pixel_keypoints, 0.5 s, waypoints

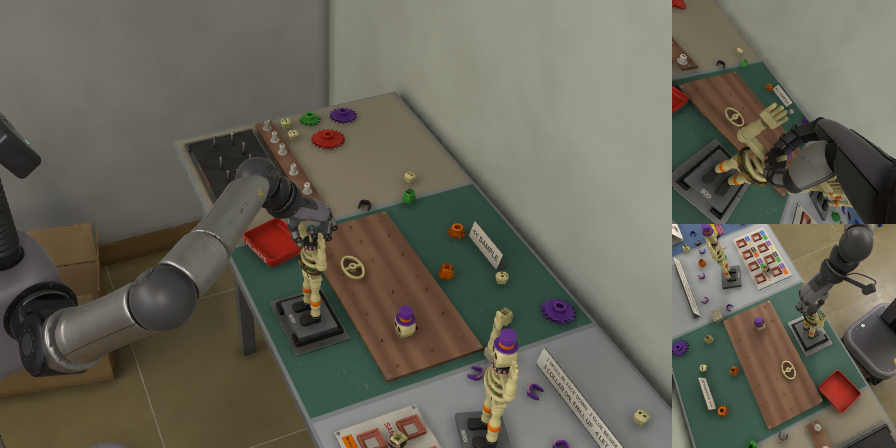R -45 28 1556, -1 75 66, 92 -25 31, 23, tips 13 21 104, 20 56 105, 5 57 105, -9 34 53. Base. Camera 1245, 1 -75 -66

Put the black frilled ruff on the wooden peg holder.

R475409477468493479482487477t500509498i500496499m500494498r500500497 B500500500
